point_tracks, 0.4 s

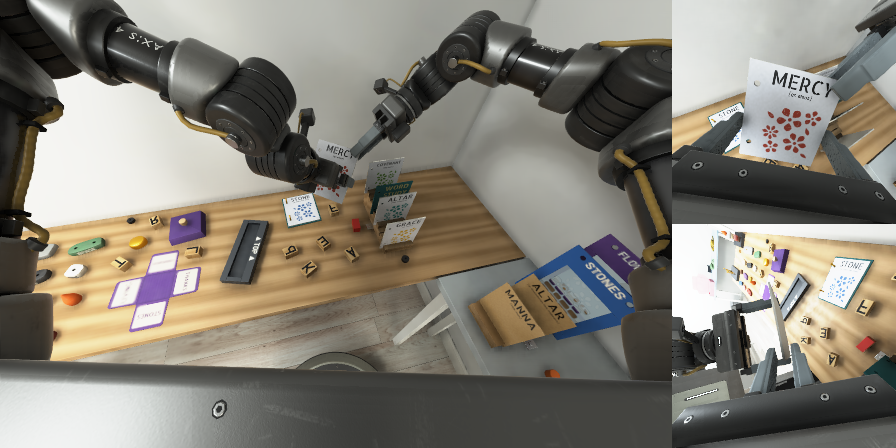R 50 -164 514, -72 63 28, 31 -6 95, 20. L -19 -115 531, 31 -6 95, 89 36 -27, 107. Base. Camera 1401, 0 -60 -80
0: (398.8, 111.3, 0.480)
1: (354.7, 149.3, 0.495)
2: (358.5, 153.5, 0.533)
10: (304.6, 165.3, 0.417)
11: (351.4, 182.7, 0.514)
12: (303.9, 166.6, 0.548)
base: (0.000, 0.000, 0.000)

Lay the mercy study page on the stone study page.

0: (417.0, 99.5, 0.468)
1: (372.4, 140.6, 0.485)
2: (374.5, 144.3, 0.523)
10: (299.8, 173.3, 0.435)
11: (343.3, 189.9, 0.536)
12: (298.3, 177.8, 0.567)
